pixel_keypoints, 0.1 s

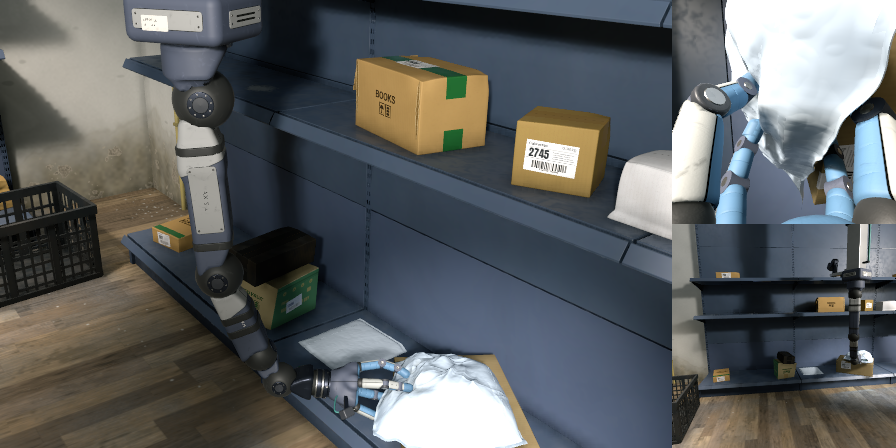R 133 349 1510, 99 11 8, -11 38 92, 77, tips 0 -37 153, 44 24 151, 8 56 154, -33 -6 152. Base. Camera 1217, 1 -93 -38

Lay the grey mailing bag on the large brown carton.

R507739501570740489556756514t500468499i521486502m492521497r480506502 B500500500
